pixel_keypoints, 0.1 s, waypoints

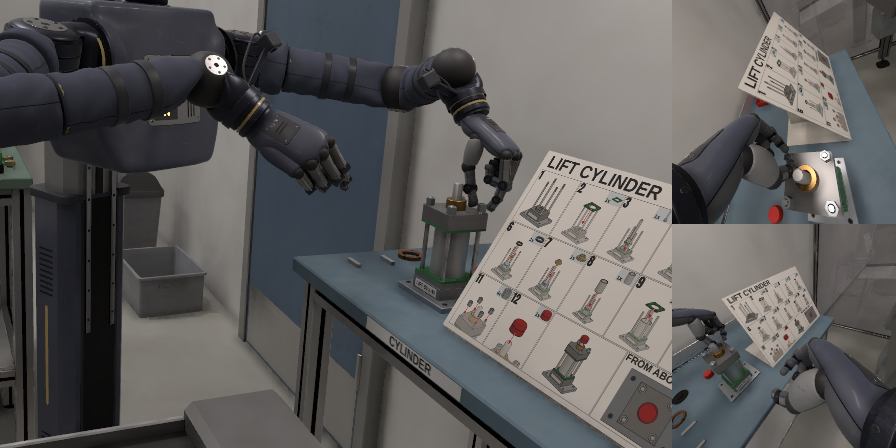R -4 -62 1075, 41 58 70, 73 24 -64, 11, tips 15 28 124, 15 65 125, 6 43 74, -10 40 66, -21 39 60. L 231 -36 1201, -16 97 16, -78 -22 59, 7, tips 15 -31 124, 15 -62 125, 7 -44 67, -10 -41 60, -22 -41 55. Base. Camera 427, 9 -96 -26

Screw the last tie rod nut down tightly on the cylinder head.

R459346501487430501506438499t500500500i500500500m500500500l499500500 L660351499635462501654468499t499499500i500499500m499499504r500500502l500500502 B500500500
